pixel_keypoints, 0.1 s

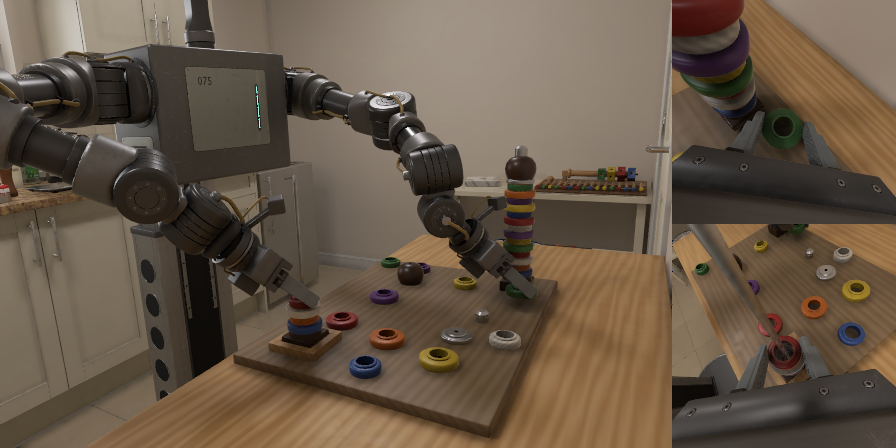R -53 109 767, 65 56 51, 52 16 -84, 44. L 338 110 899, 75 62 21, 10 22 -97, 54. Camera 379, -5 -97 -22

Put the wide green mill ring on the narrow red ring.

R409545500454595509478616492 L628503498682574492670558483
